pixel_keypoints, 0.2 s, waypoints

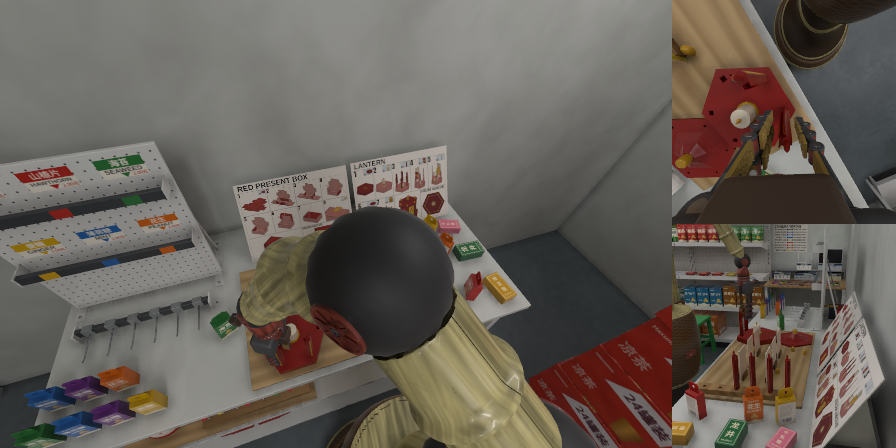R -154 346 782, 0 66 75, -21 73 -65, 34. Camera 945, 0 -66 -75

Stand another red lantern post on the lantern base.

R434662485
